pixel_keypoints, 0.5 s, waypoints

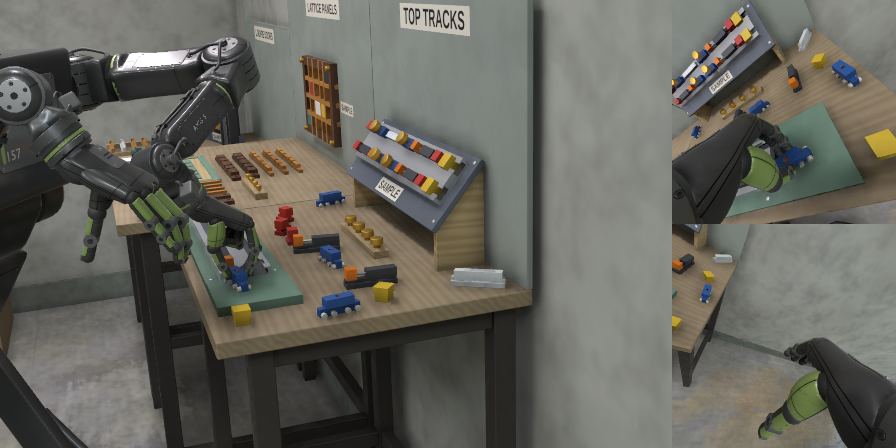R -243 33 1053, 6 96 29, 100 -4 -7, 96, tips 15 -12 123, 21 106 124, 4 106 125, -13 107 122, -28 104 102. L -167 77 1456, 8 95 29, -89 20 -41, 14, tips 16 -32 124, 24 -62 125, 6 -61 125, -10 -43 56, -22 -42 51. Base. Camera 516, -6 -96 -28

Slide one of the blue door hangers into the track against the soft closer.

R287395500 L394463504396567506407564502t502480493i499509497m499511495r500501500l501500500 B500500500
